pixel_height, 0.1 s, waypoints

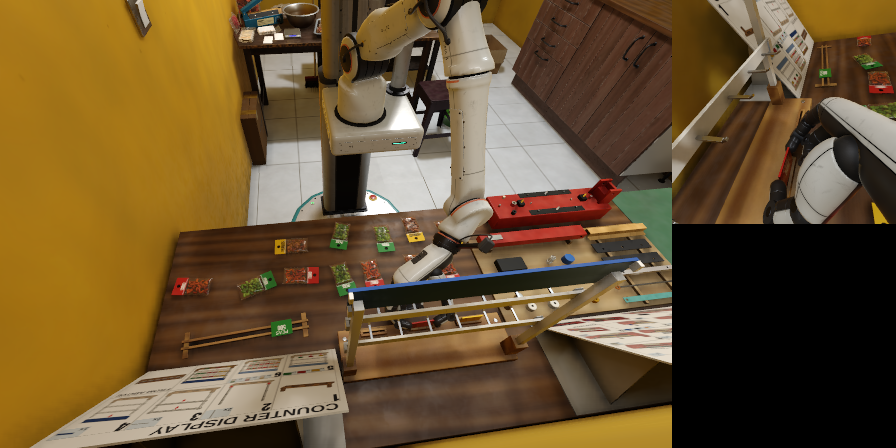R 206 700 234, 15 71 -68, -99 12 -9, 28, tips 23 32 156, 23 100 156, 9 62 97, -14 58 86, -31 57 78. Base. Camera 743, 1 79 61, 100 -1 0

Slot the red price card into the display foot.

R421327041493501508498t500502500i500499499m500500500r500500500l500500501 B501501500
